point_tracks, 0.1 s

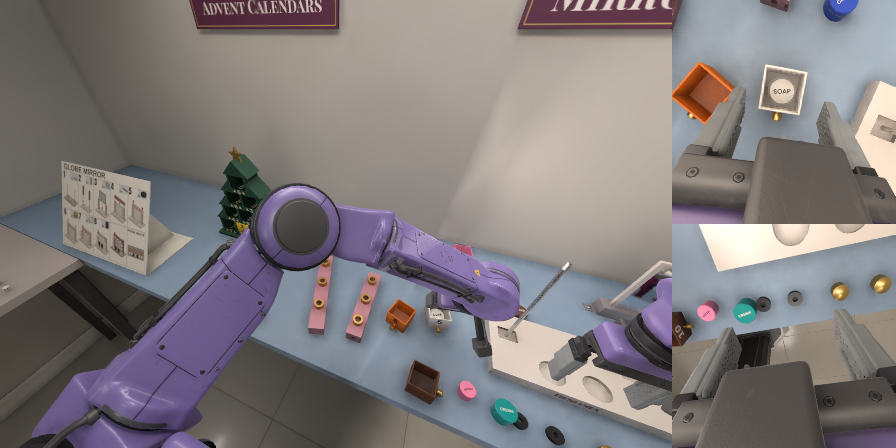R 422 258 397, 0 78 62, 93 24 -30, 94. L 267 192 586, 8 40 91, 98 11 -14, 72. Base. Camera 1469, 0 -78 -62
0: (653.8, 347.3, 0.322)
1: (552.2, 367.0, 0.414)
2: (639.0, 397.1, 0.380)
10: (466.3, 296.5, 0.477)
11: (466.3, 305.8, 0.580)
12: (426.1, 300.0, 0.592)
base: (0.000, 0.000, 0.000)

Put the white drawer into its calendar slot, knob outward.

0: (654.1, 347.5, 0.322)
1: (552.3, 367.2, 0.414)
2: (639.3, 397.3, 0.380)
10: (466.1, 297.6, 0.477)
11: (466.3, 306.7, 0.580)
12: (426.0, 300.8, 0.593)
